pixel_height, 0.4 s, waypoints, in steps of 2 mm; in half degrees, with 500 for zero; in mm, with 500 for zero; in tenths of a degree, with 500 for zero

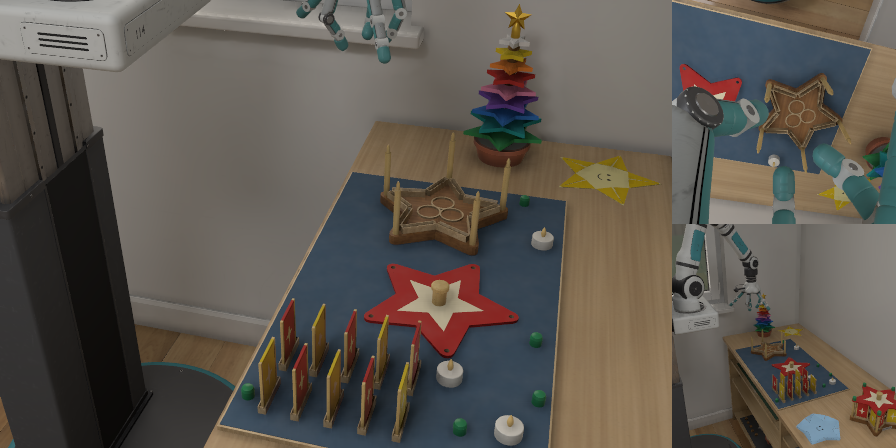R 39 437 1202, 0 100 0, 84 0 54, 47, tips 0 -32 146, 113 -37 129, 19 25 147, -19 25 147, -113 -37 129. Base. Camera 1561, 0 54 84, 100 0 0

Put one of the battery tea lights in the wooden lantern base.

R358099509500500500501t500500500i501500499m500500500r500500500l499500499 B500500500
